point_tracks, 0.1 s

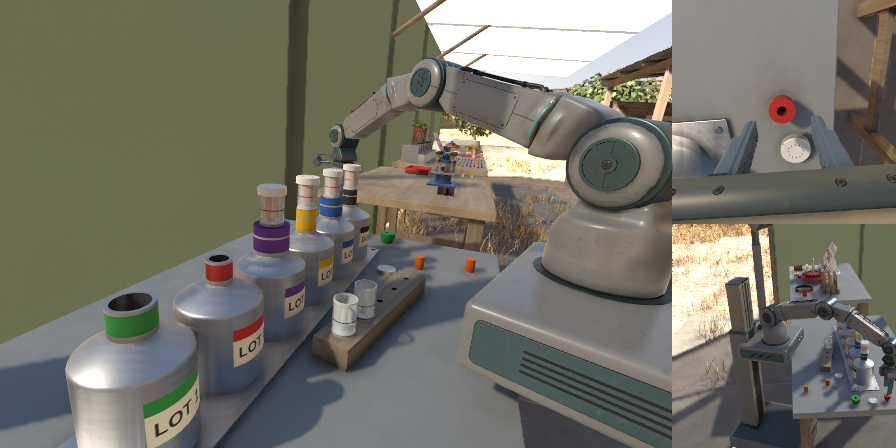R 13 -39 1101, -6 96 27, 35 -24 90, 52. Base. Camera 338, 6 -96 -27
0: (341.7, 171.2, 1.068)
1: (335.1, 212.9, 1.068)
2: (343.2, 208.0, 1.134)
base: (0.000, 0.000, 0.000)

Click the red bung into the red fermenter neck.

0: (341.6, 171.7, 1.068)
1: (335.0, 213.4, 1.069)
2: (343.0, 208.4, 1.134)
